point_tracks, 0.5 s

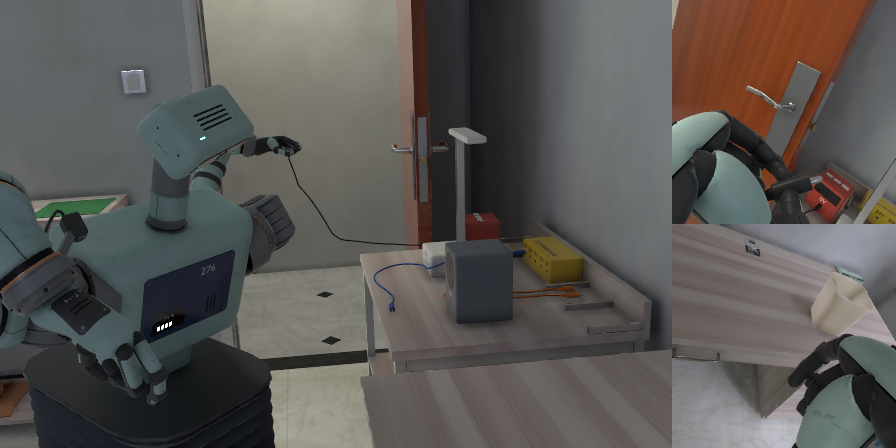R -196 157 624, 11 85 51, 85 18 -49, 37, tips 13 5 95, 12 73 96, 5 37 62. L -98 -187 1715, 85 39 -34, -48 32 -82, 2, tips 13 -28 90, 15 -47 92, 5 -37 53. Base. Camera 574, -6 -96 -26
0: (90.5, 287.0, 0.563)
1: (107.5, 379.7, 0.638)
2: (150.1, 398.3, 0.610)
3: (0.013, 0.005, 0.095)
4: (0.012, 0.073, 0.096)
5: (0.005, 0.037, 0.062)
10: (259.7, 134.9, 1.756)
11: (295.0, 151.9, 1.706)
12: (299.5, 150.0, 1.724)
13: (0.013, -0.028, 0.090)
14: (0.015, -0.047, 0.092)
15: (0.005, -0.037, 0.053)
base: (0.000, 0.000, 0.000)

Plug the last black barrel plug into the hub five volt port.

0: (90.4, 287.3, 0.563)
1: (107.4, 379.9, 0.638)
2: (150.1, 398.5, 0.610)
5: (0.005, 0.037, 0.063)
10: (271.2, 143.1, 1.654)
11: (305.3, 167.8, 1.604)
12: (310.0, 166.0, 1.620)
13: (0.015, -0.039, 0.085)
14: (0.018, -0.035, 0.086)
